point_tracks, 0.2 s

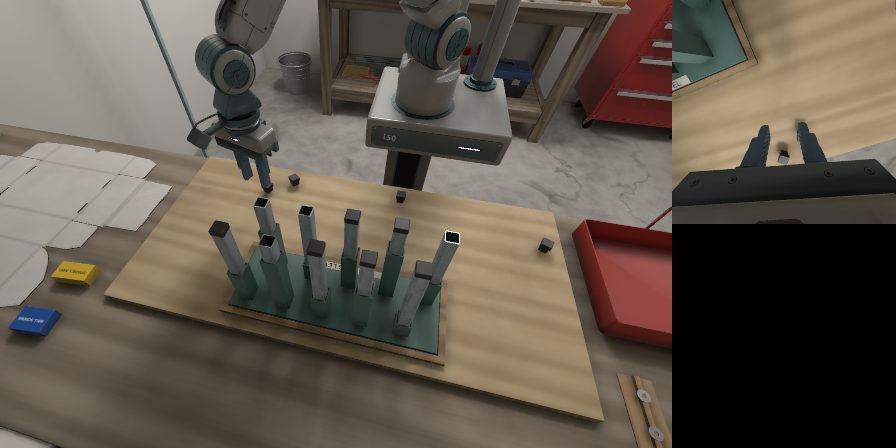R -164 -97 649, 1 63 77, -87 -38 32, 36. Base. Camera 559, -1 -63 -77
0: (241.2, 124.6, 0.557)
1: (266.1, 180.4, 0.640)
2: (244.6, 171.4, 0.658)
base: (0.000, 0.000, 0.000)

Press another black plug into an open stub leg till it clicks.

0: (250.3, 129.7, 0.615)
1: (271.5, 180.4, 0.699)
2: (252.4, 171.3, 0.718)
